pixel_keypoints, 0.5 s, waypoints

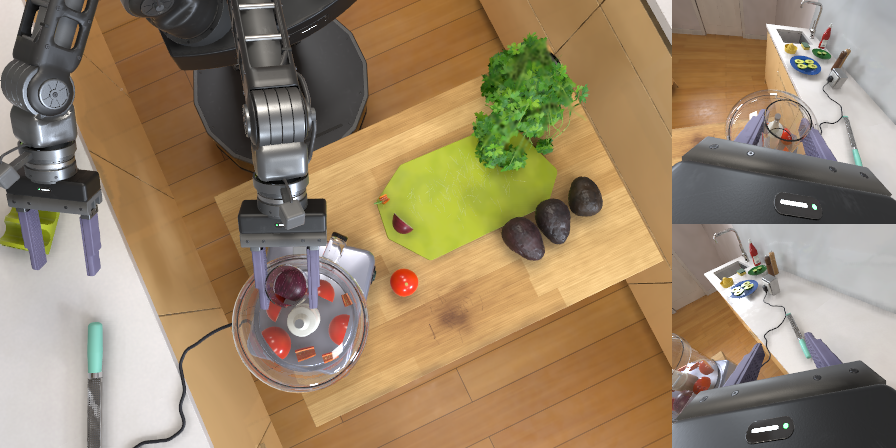R -399 57 843, -9 88 47, -99 -11 1, 70. L -66 103 801, 2 88 48, -100 2 0, 56. Camera 1179, 0 -12 -99

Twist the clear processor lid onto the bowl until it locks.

R220446500261560500201550500 L472498504436599507482614503
